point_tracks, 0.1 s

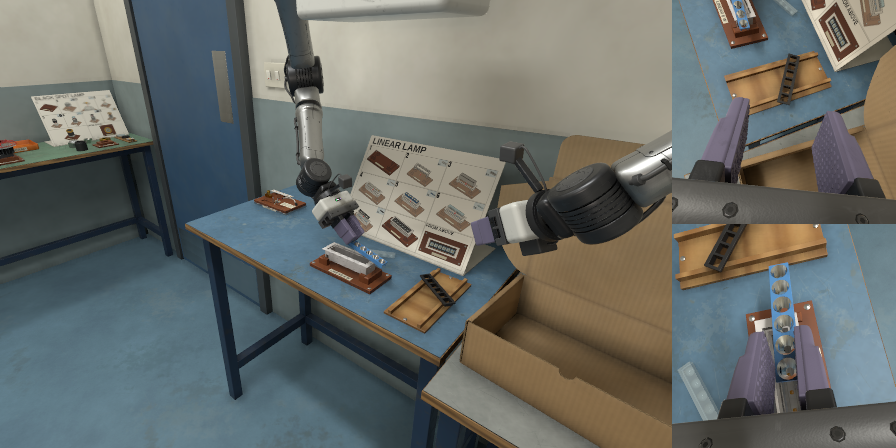R 40 25 915, 55 80 -22, -70 30 -65, 18. L 256 9 621, -28 19 94, 94 -15 31, 50. Base. Camera 526, -1 -91 -42
0: (324.3, 193.8, 0.941)
1: (357.3, 231.2, 0.927)
2: (346.5, 236.4, 0.902)
10: (555.6, 212.5, 0.508)
11: (511.9, 225.2, 0.631)
12: (476.7, 232.0, 0.610)
base: (0.000, 0.000, 0.000)

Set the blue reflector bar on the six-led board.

0: (312.1, 190.0, 0.969)
1: (343.9, 226.2, 0.957)
2: (335.1, 230.5, 0.935)
10: (555.5, 212.5, 0.508)
11: (511.8, 225.2, 0.631)
12: (476.7, 232.1, 0.610)
